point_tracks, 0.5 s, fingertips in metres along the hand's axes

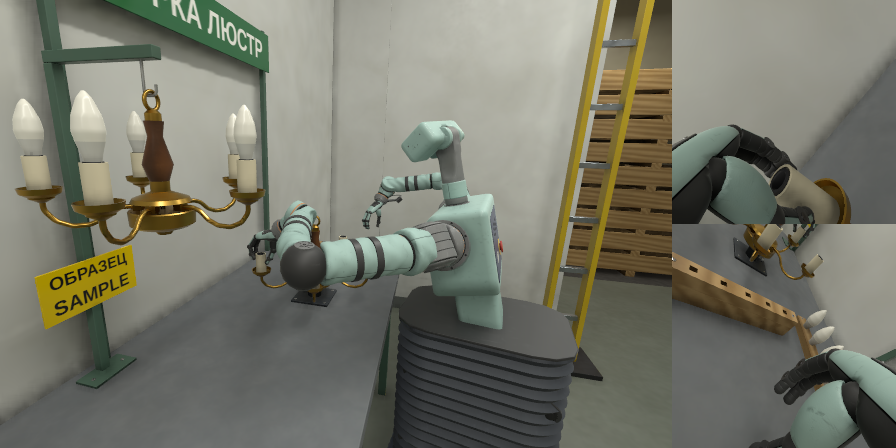R 168 8 1550, -2 97 24, -85 11 -52, 46, tips 13 10 105, 20 68 105, 5 68 106. L -224 103 1012, -26 91 34, 89 36 -28, 28, tips 13 -19 104, 20 -60 105, 5 -60 105. Base. Camera 498, 2 -97 -24
0: (372.6, 199.0, 1.521)
1: (377.1, 223.9, 1.567)
2: (365.8, 225.6, 1.533)
3 thumb: (0.013, 0.010, 0.105)
4 index: (0.020, 0.068, 0.105)
5 middle: (0.005, 0.068, 0.106)
10: (268.1, 221.1, 0.971)
11: (267.1, 260.5, 1.005)
12: (253.7, 254.3, 1.018)
13 thumb: (0.013, -0.019, 0.104)
14 index: (0.020, -0.060, 0.105)
15 middle: (0.005, -0.060, 0.105)
base: (0.000, 0.000, 0.000)

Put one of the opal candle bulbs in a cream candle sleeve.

0: (346.3, 194.1, 1.532)
1: (351.9, 219.2, 1.574)
2: (339.1, 220.3, 1.548)
3 thumb: (0.012, 0.009, 0.105)
5 middle: (0.005, 0.069, 0.106)
10: (266.7, 209.9, 0.959)
11: (268.4, 251.2, 0.990)
12: (250.4, 243.1, 1.009)
13 thumb: (0.012, -0.011, 0.104)
14 index: (0.020, -0.069, 0.105)
15 middle: (0.005, -0.068, 0.105)
